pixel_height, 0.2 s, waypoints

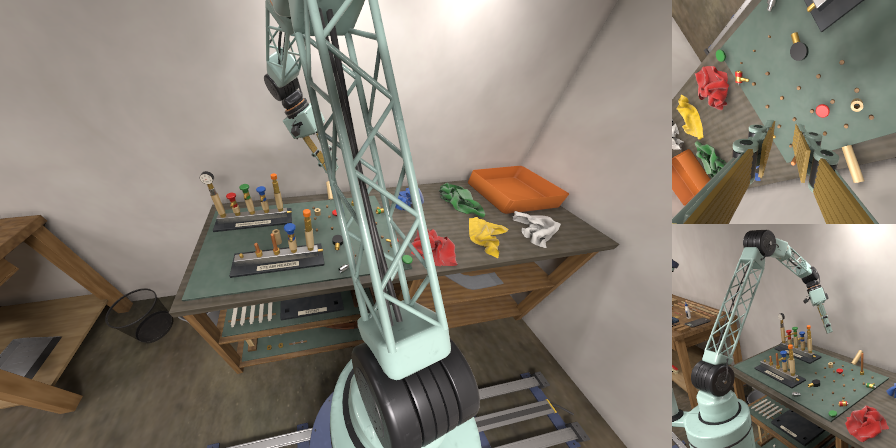R -25 439 865, 45 89 1, -77 39 50, 29. Base. Head -45 41. Camera 766, 0 66 75, 100 0 0

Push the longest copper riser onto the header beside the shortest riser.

R333163323506515510500 B500500500
